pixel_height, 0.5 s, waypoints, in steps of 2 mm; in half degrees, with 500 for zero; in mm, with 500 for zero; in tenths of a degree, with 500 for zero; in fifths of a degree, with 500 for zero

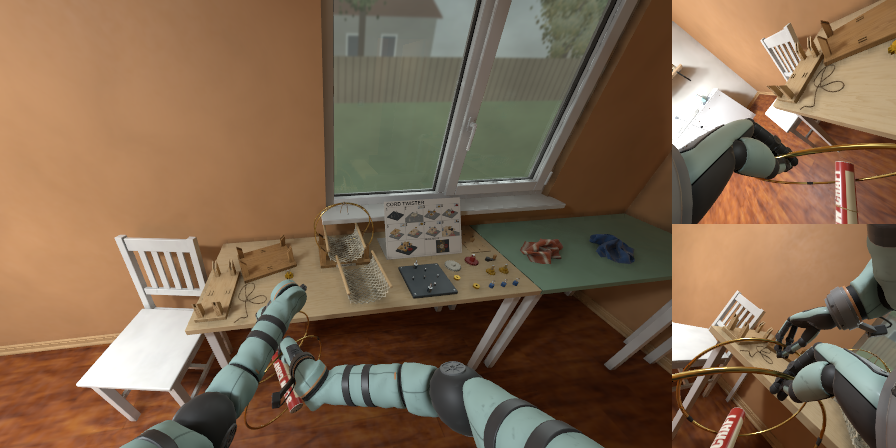R -155 678 368, -39 88 27, -33 -40 85, 0, tips 11 48 99, 17 35 102, 3 37 104. L -200 667 451, 7 100 2, 97 -6 -25, 0, tips 10 -43 102, 18 -40 104, 3 -44 106. Base. Head 0 32. Camera 1581, 0 54 84, 100 0 0

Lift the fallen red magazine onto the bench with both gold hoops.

R270329502512489515500t505512493i499491495m502494496 L258303506500489500500t500490496i499505497m501507496 B500500500 E501500
